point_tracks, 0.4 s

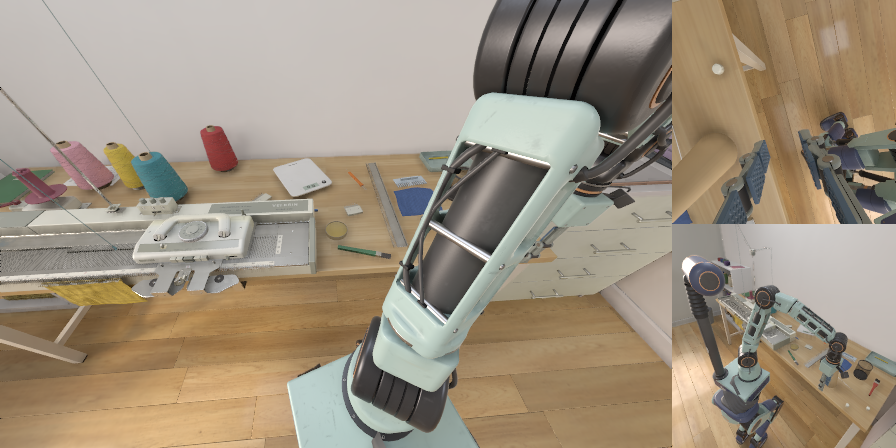R 439 56 539, 0 69 73, 7 73 -68, 40. Base. Camera 525, 0 -69 -72
0: (552.4, 210.0, 0.452)
1: (509.7, 236.7, 0.560)
2: (525.5, 256.7, 0.518)
base: (0.000, 0.000, 0.000)

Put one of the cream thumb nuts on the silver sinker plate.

0: (552.4, 210.1, 0.451)
1: (509.7, 236.8, 0.559)
2: (525.5, 256.8, 0.518)
base: (-0.007, -0.047, 0.000)
